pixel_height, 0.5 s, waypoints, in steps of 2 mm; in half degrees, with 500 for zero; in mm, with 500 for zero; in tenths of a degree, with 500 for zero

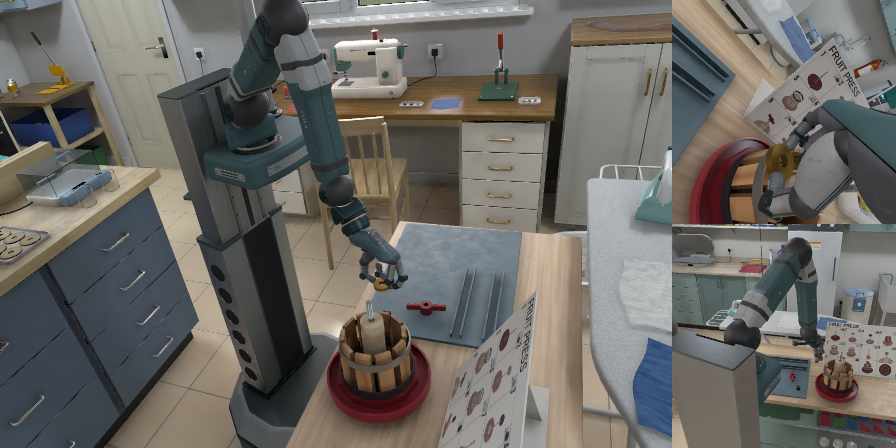R 2 722 875, -14 97 -19, 81 0 -58, 19, tips 17 23 106, 17 70 108, 6 44 64. Base. Camera 1699, -7 53 85, 99 14 0

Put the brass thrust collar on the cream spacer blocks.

R368294518500515500485t500502499i501495498m500500500 B500500500
